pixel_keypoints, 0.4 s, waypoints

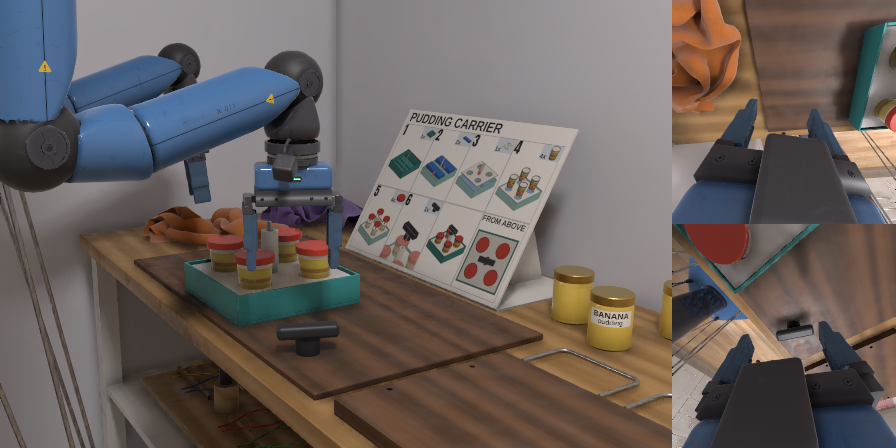R -56 44 1006, -1 97 23, 99 -2 14, 94. L -244 -58 1401, 12 96 25, 28 21 -94, 73. Base. Camera 393, 0 -97 -23

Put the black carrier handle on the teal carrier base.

R470450468425594465515587473 L352351500 B500500500
